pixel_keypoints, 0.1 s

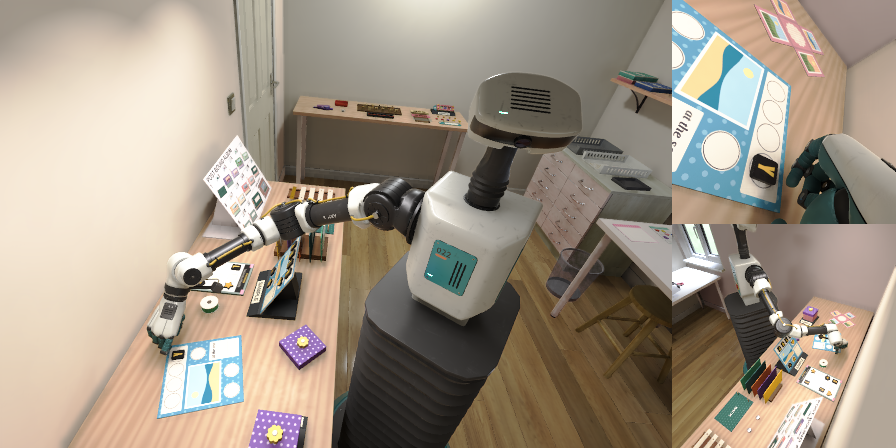R -457 331 960, -27 76 59, -7 60 -80, 18, tips 17 24 106, 17 70 108, 6 44 74, -10 40 66, -22 39 60. Base. Camera 888, 9 -81 -59

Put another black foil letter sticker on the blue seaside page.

R333633499340660506331681499t500500500i500500500m500501499r500500500l500500500
